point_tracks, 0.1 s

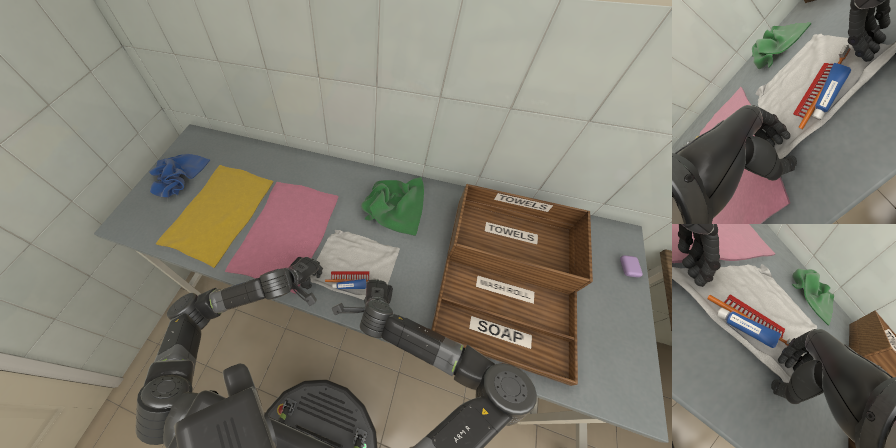R 116 240 1018, 8 49 87, 15 -87 48, 28, tips 15 26 124, 21 69 125, 4 69 125, -12 69 122, -28 71 109. L -77 186 1070, 10 50 86, -53 76 -38, 28, tips 15 -26 124, 21 -69 125, 4 -68 126, -12 -69 122, -28 -71 109. Base. Camera 1010, -7 -53 -84
0: (372.3, 286.5, 0.914)
1: (370.7, 306.2, 1.007)
2: (372.1, 291.4, 1.030)
3: (0.015, 0.026, 0.124)
4: (0.021, 0.069, 0.125)
5: (0.004, 0.069, 0.125)
6: (-0.012, 0.069, 0.122)
7: (-0.028, 0.071, 0.109)
10: (305.6, 264.9, 0.967)
11: (307.9, 284.8, 1.061)
12: (316.0, 273.0, 1.079)
13: (0.015, -0.026, 0.124)
14: (0.021, -0.069, 0.125)
15: (0.004, -0.068, 0.126)
16: (-0.012, -0.069, 0.122)
17: (-0.028, -0.071, 0.109)
base: (0.000, 0.000, 0.000)

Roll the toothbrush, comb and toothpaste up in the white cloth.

0: (372.4, 286.9, 0.917)
1: (370.9, 305.9, 1.011)
2: (372.2, 292.3, 1.032)
3: (0.015, 0.030, 0.124)
4: (0.021, 0.068, 0.125)
5: (0.004, 0.068, 0.125)
6: (-0.012, 0.067, 0.122)
7: (-0.028, 0.069, 0.109)
10: (305.9, 265.5, 0.970)
11: (308.5, 284.7, 1.065)
12: (315.8, 274.1, 1.082)
13: (0.015, -0.030, 0.123)
14: (0.021, -0.067, 0.125)
15: (0.004, -0.066, 0.126)
16: (-0.012, -0.063, 0.122)
17: (-0.028, -0.065, 0.109)
